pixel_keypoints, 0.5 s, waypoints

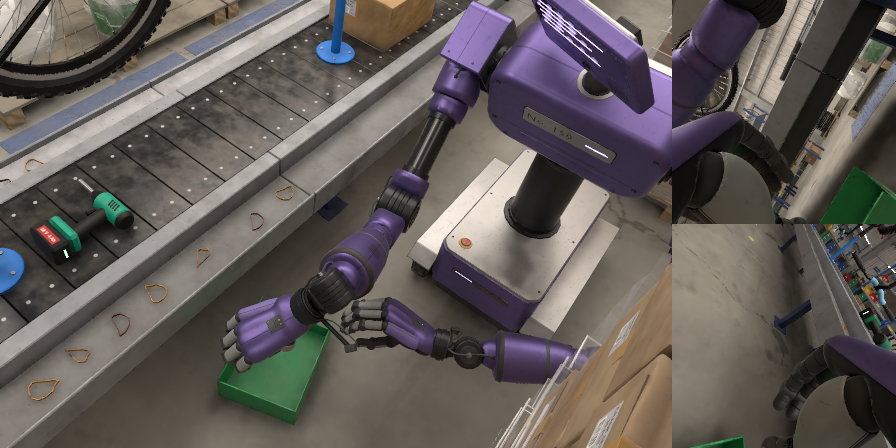R -209 353 1509, -28 44 85, -86 29 -43, 42, tips 26 48 218, 37 116 219, 7 116 219, -22 117 213, -49 120 191. L 61 323 1719, -84 33 44, 47 84 26, 56, tips 26 -41 218, 37 -123 220, 7 -123 219, -22 -124 213, -48 -128 191. Camera 1779, 10 -63 -77

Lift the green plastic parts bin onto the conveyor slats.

R418678555422692548401701551t501500500i500500500m500499500l500500500 L544640512515668512504642513t500500500i500500499m500500499l500500500
